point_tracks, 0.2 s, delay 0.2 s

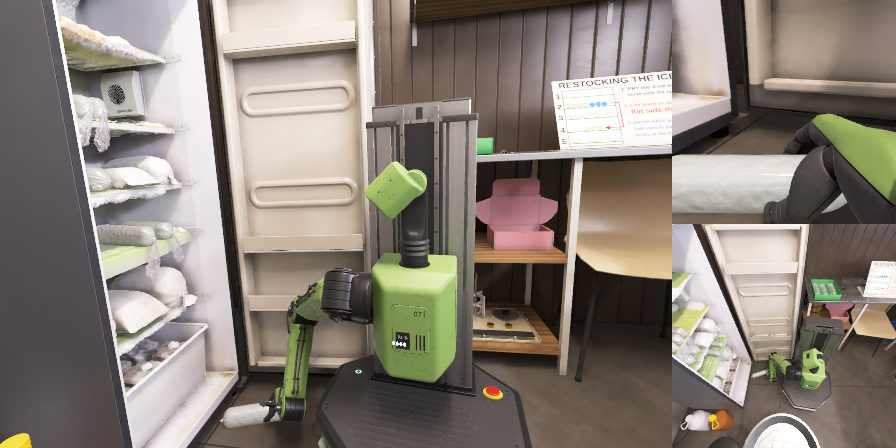R -230 643 1225, -51 76 41, 11 -41 90, 50, tips 16 17 125, 21 81 126, 4 84 125, -12 88 122. Base. Camera 882, -5 -98 -19
0: (284.0, 390.3, 1.176)
1: (265.1, 419.3, 1.193)
2: (270.9, 401.2, 1.257)
3: (0.016, 0.017, 0.125)
4: (0.021, 0.081, 0.126)
5: (0.004, 0.084, 0.125)
6: (-0.012, 0.088, 0.122)
base: (0.000, 0.000, 0.000)

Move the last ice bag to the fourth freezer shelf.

0: (284.2, 398.0, 1.148)
1: (261.0, 426.6, 1.162)
2: (271.2, 404.8, 1.239)
3: (0.015, 0.007, 0.125)
4: (0.022, 0.088, 0.126)
5: (0.004, 0.087, 0.125)
6: (-0.012, 0.086, 0.122)
